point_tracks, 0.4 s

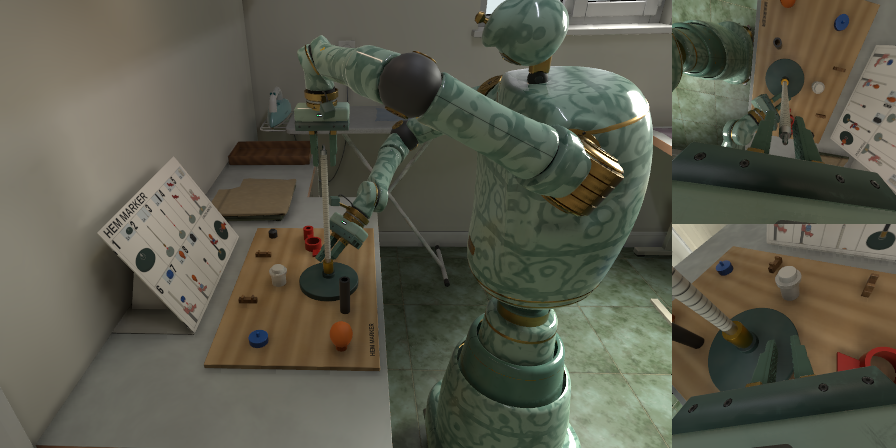R -32 92 1197, -61 79 -9, -60 -38 70, 20. L -25 -140 1003, 3 87 50, -100 -1 7, 26. Base. Camera 713, -3 -87 -49
0: (350.8, 222.1, 1.208)
1: (327.4, 261.6, 1.183)
2: (318.6, 254.9, 1.211)
10: (320.9, 104.4, 0.944)
11: (313.0, 159.0, 1.005)
12: (334.0, 158.9, 1.002)
base: (0.000, 0.000, 0.000)

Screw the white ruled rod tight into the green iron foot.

0: (350.8, 224.0, 1.210)
1: (327.6, 263.7, 1.186)
2: (318.8, 256.9, 1.214)
10: (320.8, 104.5, 0.945)
11: (316.1, 162.3, 0.989)
12: (330.2, 155.9, 1.019)
